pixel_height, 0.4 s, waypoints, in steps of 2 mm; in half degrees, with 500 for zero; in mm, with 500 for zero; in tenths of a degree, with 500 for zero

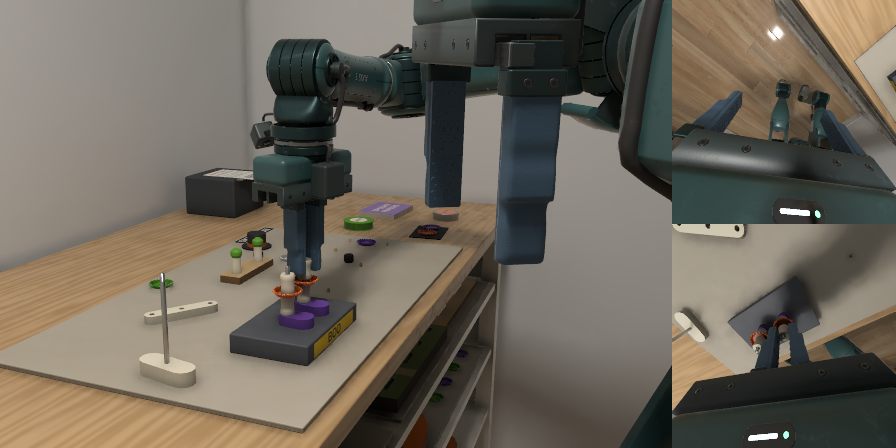R -34 228 767, 0 100 -1, 65 1 76, 15. L 73 80 368, 0 100 0, -14 0 99, 110. Base. Camera 1165, 0 24 97, 100 0 0

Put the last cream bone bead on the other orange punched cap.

R303264466500500500496 L475207542 B499500500
